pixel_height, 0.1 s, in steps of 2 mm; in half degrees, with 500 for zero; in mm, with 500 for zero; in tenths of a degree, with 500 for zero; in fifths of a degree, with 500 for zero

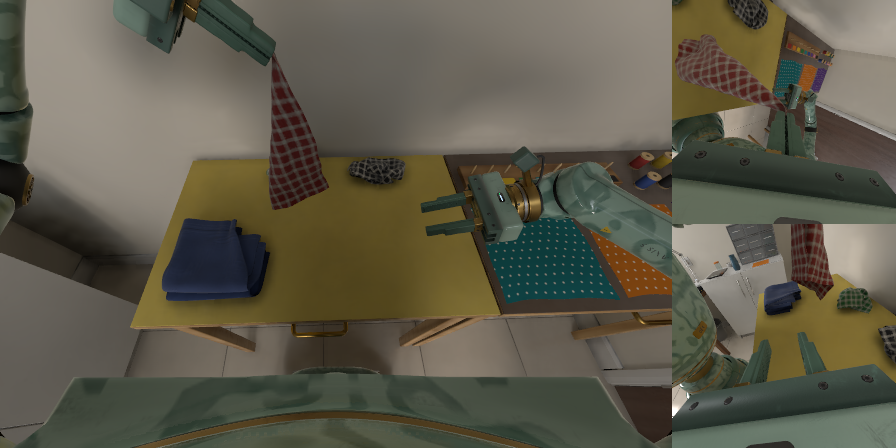R 167 371 244, -94 35 0, 0 0 100, 38. L -83 132 313, 76 64 3, 64 -76 2, 1. Base. Head 0 58. Camera 1306, 0 85 53, 100 0 0

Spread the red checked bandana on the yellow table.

R429217468 L279058585500502499499 B500500500
